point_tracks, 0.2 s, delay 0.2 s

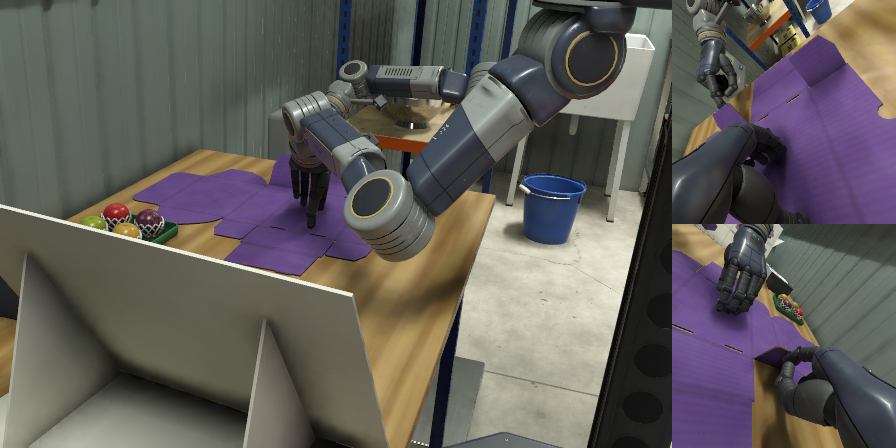R -64 -130 1533, -26 96 12, -58 -5 -81, 0, tips 33 78 95, 28 109 122, 5 40 64, -10 37 59, -22 37 54. L -39 -22 1308, -11 91 39, -11 38 -92, 72, tips 15 -4 124, 21 -92 125, 4 -91 125, -12 -92 122, -27 -91 109. Base. Camera 1280, 6 -92 -38
0: (319.9, 108.6, 1.518)
1: (308.3, 163.4, 1.541)
2: (302.6, 162.3, 1.524)
3: (0.033, 0.078, 0.095)
4: (0.028, 0.109, 0.122)
5: (0.005, 0.040, 0.064)
6: (-0.010, 0.037, 0.059)
7: (-0.022, 0.037, 0.054)
10: (320.3, 149.0, 1.261)
11: (310.3, 220.6, 1.265)
12: (317.1, 202.2, 1.350)
13: (0.015, -0.004, 0.124)
14: (0.021, -0.092, 0.125)
15: (0.004, -0.091, 0.125)
16: (-0.012, -0.092, 0.122)
17: (-0.027, -0.091, 0.109)
base: (0.000, 0.000, 0.000)

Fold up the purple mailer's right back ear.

0: (305.0, 114.4, 1.455)
1: (299.1, 171.1, 1.492)
2: (292.8, 171.4, 1.477)
4: (0.029, 0.111, 0.121)
6: (-0.010, 0.037, 0.058)
7: (-0.022, 0.038, 0.054)
10: (319.5, 156.1, 1.264)
11: (309.7, 227.7, 1.267)
12: (316.7, 208.9, 1.353)
13: (0.015, -0.004, 0.125)
14: (0.021, -0.091, 0.126)
15: (0.004, -0.091, 0.126)
17: (-0.027, -0.093, 0.108)
